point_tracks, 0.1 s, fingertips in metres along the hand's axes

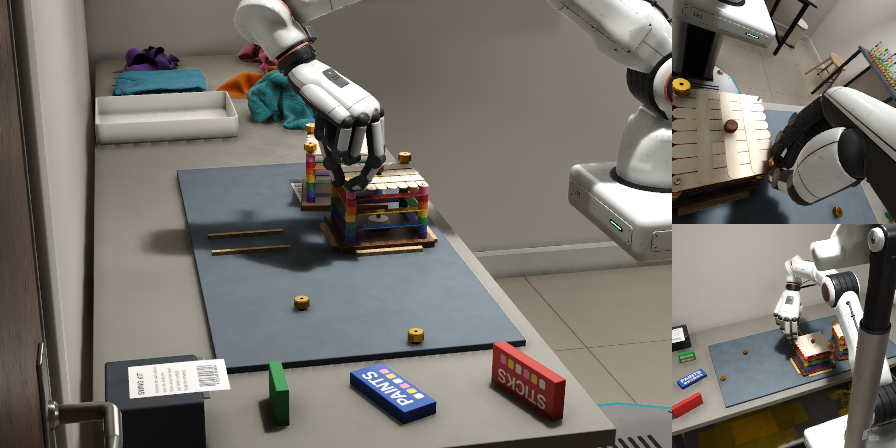R 21 -76 1800, 0 93 36, 90 16 -41, 11, tips 20 50 176, 33 85 178, 9 79 177, -14 61 79, -31 60 72. Base. Camera 711, 0 -93 -36
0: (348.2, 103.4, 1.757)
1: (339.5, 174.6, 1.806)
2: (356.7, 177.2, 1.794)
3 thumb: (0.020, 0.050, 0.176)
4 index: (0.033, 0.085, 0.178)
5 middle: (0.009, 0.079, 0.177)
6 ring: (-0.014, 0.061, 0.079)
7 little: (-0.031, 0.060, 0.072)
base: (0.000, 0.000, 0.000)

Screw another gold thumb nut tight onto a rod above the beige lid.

0: (348.4, 103.7, 1.758)
1: (342.3, 175.4, 1.805)
2: (353.8, 177.0, 1.798)
3 thumb: (0.021, 0.052, 0.175)
4 index: (0.033, 0.083, 0.178)
7 little: (-0.031, 0.059, 0.072)
